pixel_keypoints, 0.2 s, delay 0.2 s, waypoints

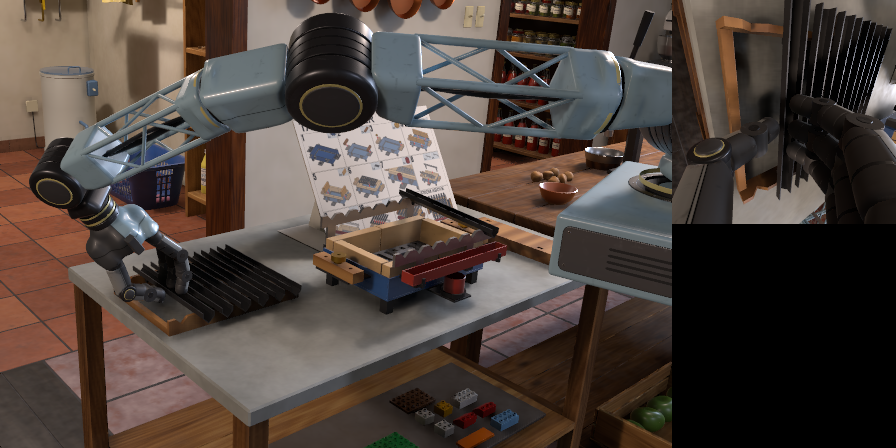R -303 107 1324, 39 66 64, 65 -69 32, 8, tips 0 -17 176, 30 15 178, 0 14 178, -30 15 178. Base. Camera 599, 5 -94 -33

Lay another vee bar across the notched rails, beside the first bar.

R289525501322599501332586500t500500500i500500499m500500500r500500500 B500500500
